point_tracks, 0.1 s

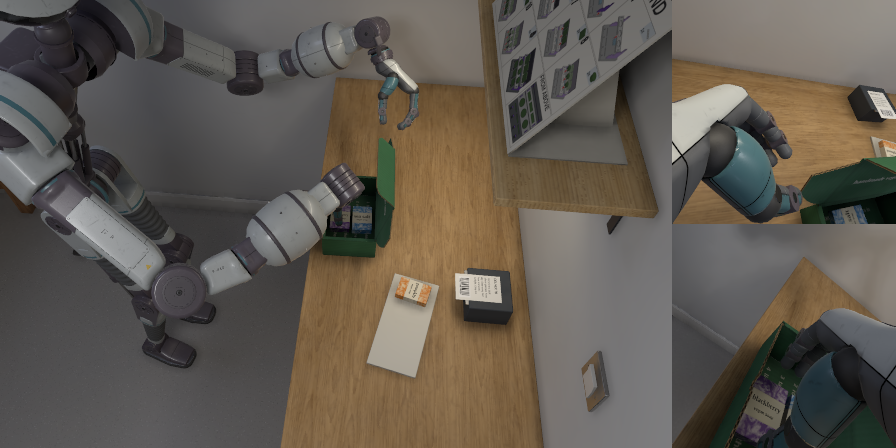R 12 -55 1624, 4 59 81, 7 -81 59, 84, tips 22 5 153, 30 109 155, 5 110 155. L 163 -293 1641, -24 96 11, -96 -22 -20, 36, tips 21 -30 153, 30 -86 155, 6 -86 154. Base. Camera 2220, 0 -59 -81
0: (337.6, 175.4, 1.528)
1: (337.9, 218.4, 1.594)
2: (340.5, 189.2, 1.655)
3: (0.022, 0.005, 0.153)
4: (0.030, 0.109, 0.155)
5: (0.005, 0.110, 0.155)
10: (403.2, 77.7, 1.628)
11: (383.3, 117.2, 1.636)
12: (401.7, 122.1, 1.647)
13: (0.021, -0.030, 0.153)
14: (0.030, -0.086, 0.155)
15: (0.006, -0.086, 0.154)
base: (0.000, 0.000, 0.000)

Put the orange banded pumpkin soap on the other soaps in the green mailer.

0: (337.0, 168.4, 1.488)
1: (336.9, 215.0, 1.549)
2: (340.4, 181.1, 1.619)
3: (0.022, -0.003, 0.153)
4: (0.030, 0.119, 0.155)
5: (0.005, 0.119, 0.155)
10: (403.1, 77.8, 1.628)
11: (383.2, 117.3, 1.636)
12: (401.6, 122.2, 1.647)
13: (0.021, -0.029, 0.153)
15: (0.006, -0.086, 0.155)
